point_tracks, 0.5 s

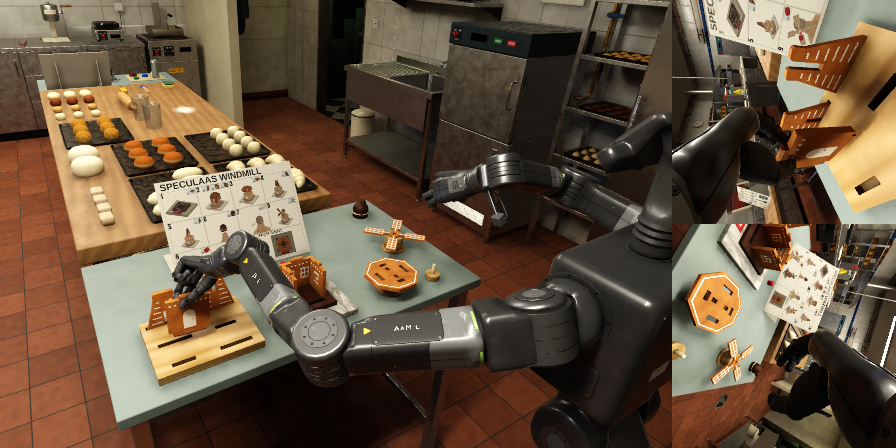R 280 -63 1205, 8 12 99, -99 11 7, 38, tips 15 20 124, 24 73 125, 7 73 125, -10 40 66, -21 39 60. L -347 171 1048, -61 79 4, 52 43 -74, 5, tips 15 -35 125, 24 -54 126, 7 -55 125, -10 -40 58, -21 -40 53. Base. Camera 812, 4 -88 -48
0: (450.3, 189.9, 1.086)
1: (454.0, 197.7, 1.203)
2: (431.6, 200.1, 1.207)
3: (0.015, 0.020, 0.124)
4: (0.024, 0.073, 0.125)
5: (0.007, 0.073, 0.125)
6: (-0.010, 0.040, 0.066)
7: (-0.021, 0.039, 0.060)
10: (213.5, 256.6, 1.043)
11: (183.1, 301.6, 1.038)
12: (180.1, 295.5, 1.057)
13: (0.015, -0.035, 0.125)
14: (0.024, -0.054, 0.126)
15: (0.007, -0.055, 0.125)
16: (-0.010, -0.040, 0.058)
17: (-0.021, -0.040, 0.053)
base: (0.000, 0.000, 0.000)

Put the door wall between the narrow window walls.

0: (450.3, 189.9, 1.086)
1: (453.9, 197.7, 1.203)
2: (431.7, 200.2, 1.207)
3: (0.015, 0.021, 0.125)
5: (0.006, 0.073, 0.125)
7: (-0.020, 0.039, 0.060)
10: (268.8, 246.2, 1.064)
11: (239.1, 289.9, 1.061)
12: (236.0, 285.2, 1.075)
13: (0.016, -0.050, 0.120)
14: (0.022, -0.046, 0.123)
15: (0.006, -0.050, 0.122)
16: (-0.010, -0.041, 0.057)
17: (-0.021, -0.041, 0.052)
